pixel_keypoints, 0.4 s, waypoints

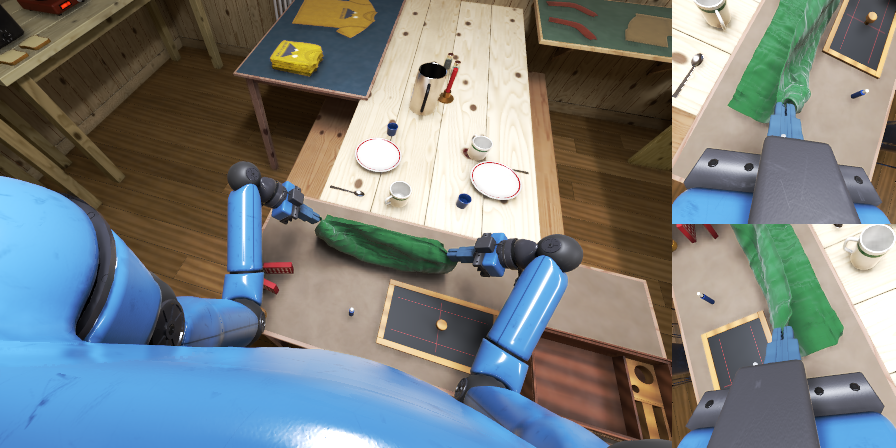R 308 81 741, -58 10 81, 49 -75 45, 2. L -64 -16 801, 66 40 63, -4 86 -51, 1. Base. Camera 867, 0 -51 -86

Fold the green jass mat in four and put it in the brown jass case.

R655586514608589514610582509 L439498514470531515471524509 B500500500
